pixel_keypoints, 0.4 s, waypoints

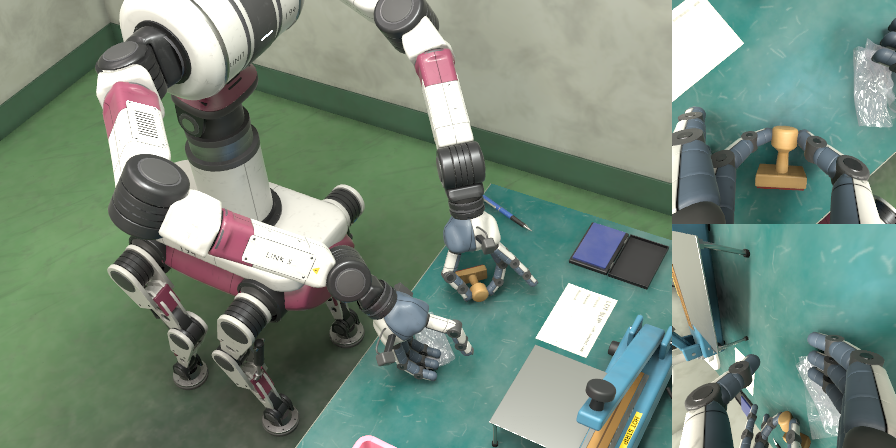R 181 214 1522, 71 59 38, -67 40 63, 55, tips 0 -37 145, 23 35 147, 0 35 147, -23 35 147. L 252 114 1643, 19 91 37, -97 23 -7, 24, tips 0 23 145, 23 -90 139, 0 -19 146, -23 -92 138. Camera 1268, -12 -71 -69

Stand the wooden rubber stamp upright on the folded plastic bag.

R559633500625684501593703499t500500500i500500500m500500500r500500500 L632498498633595498649588498t500491497i500505503m500513495r500504502
